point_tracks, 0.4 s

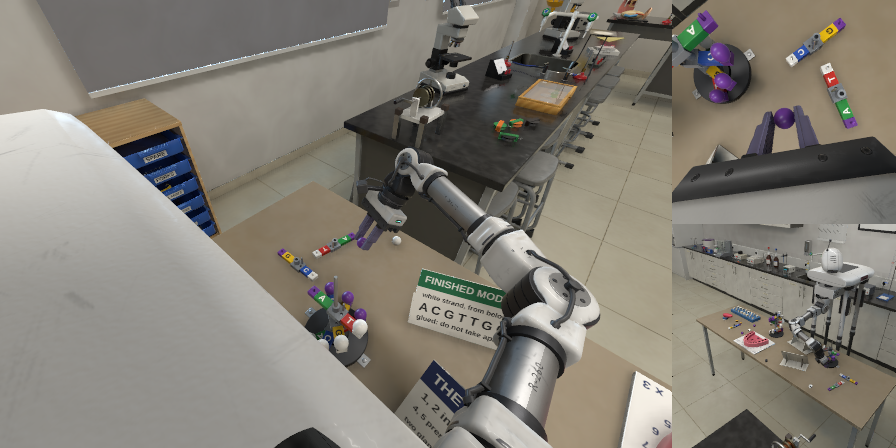R 69 42 745, -46 77 44, -41 -62 67, 28. Base. Head 44 43. Camera 661, 0 -73 -68
0: (387.7, 201.3, 0.692)
1: (366.7, 245.9, 0.729)
2: (357.8, 233.5, 0.760)
base: (0.000, 0.000, 0.000)
head: (0.765, 0.750)

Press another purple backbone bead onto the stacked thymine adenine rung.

0: (364.9, 208.9, 0.621)
1: (346.2, 260.0, 0.653)
2: (335.0, 247.5, 0.680)
